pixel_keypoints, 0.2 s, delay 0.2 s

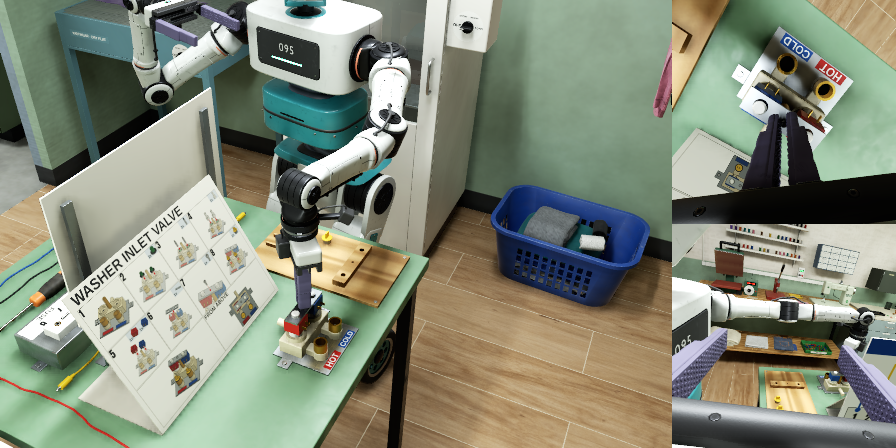R -284 -447 1565, 80 44 -40, -58 45 -68, 128. L -64 147 1314, 0 80 59, 28 57 -77, 8. Base. Camera 992, 0 -81 -59

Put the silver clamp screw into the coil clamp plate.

L465540500467618502467606499 B500500500
